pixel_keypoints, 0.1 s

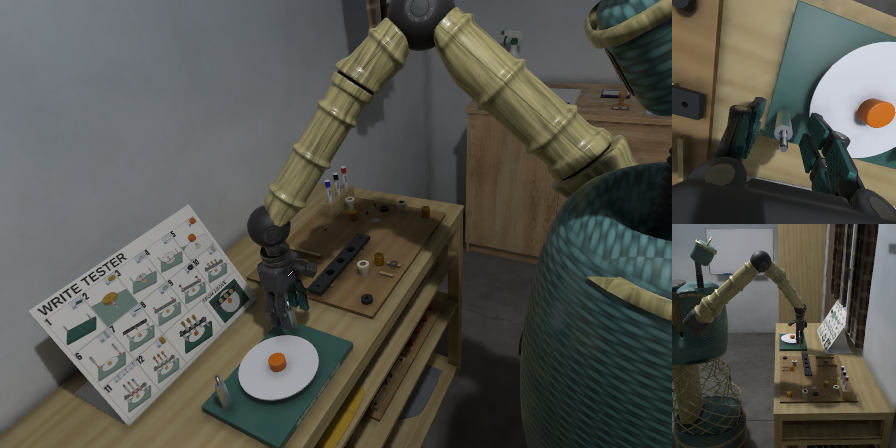R -105 198 1066, 13 84 53, -52 51 -69, 56. Base. Camera 794, -13 -84 -53

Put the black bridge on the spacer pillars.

R443565499463612499443643499 B500500500
